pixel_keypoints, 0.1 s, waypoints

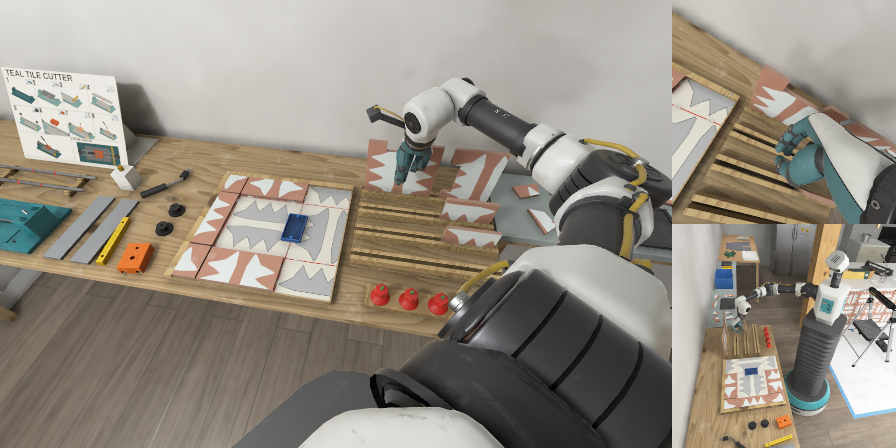R 160 -111 779, -14 80 59, 29 -53 79, 5, tips 16 40 121, 23 59 124, 6 61 123, -10 40 63, -22 40 57. Base. Head -40 50. Camera 706, 0 -64 -77

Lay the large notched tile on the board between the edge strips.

R601306494588382511589369522t499488504i501507502m500504502r500500502l500500502 B500500500 E503498
